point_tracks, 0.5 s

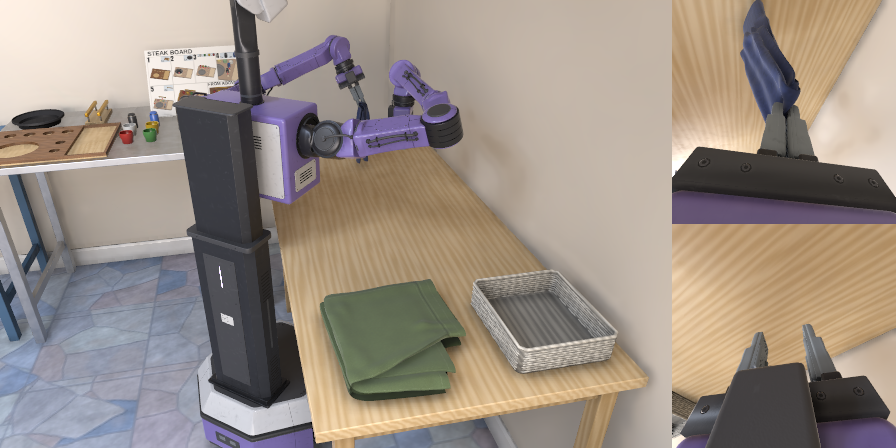R 209 -255 1704, 3 87 49, 24 -48 84, 45. L 90 -432 1940, 42 88 21, 91 -42 -4, 6. Base. Camera 815, -2 -87 -49
0: (402.9, 104.1, 1.646)
1: (400.0, 145.3, 1.677)
2: (403.0, 138.0, 1.732)
10: (346.2, 70.4, 1.915)
11: (363.6, 100.5, 1.939)
12: (356.9, 103.7, 1.941)
base: (0.000, 0.000, 0.000)

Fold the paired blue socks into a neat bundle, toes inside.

0: (402.9, 104.1, 1.646)
1: (400.1, 145.3, 1.677)
2: (403.0, 138.1, 1.732)
10: (349.6, 67.0, 1.900)
11: (369.6, 95.4, 1.927)
12: (363.8, 99.1, 1.925)
